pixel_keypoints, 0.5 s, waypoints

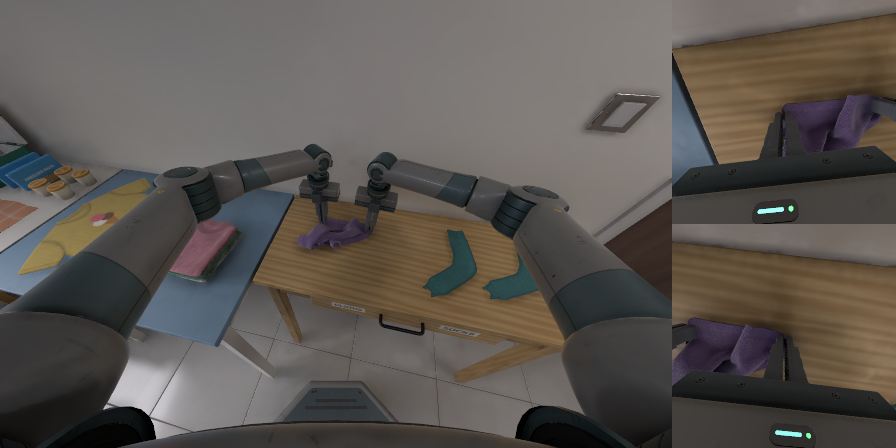R 123 13 823, -4 66 75, 97 21 -14, 4. L -49 -16 848, 3 67 74, 98 14 -17, 6. Base. Head 0 48. Camera 1417, 0 -67 -74

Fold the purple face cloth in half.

R540457461529492468538495466 L483445466490484471481481473 B500500500 E500500
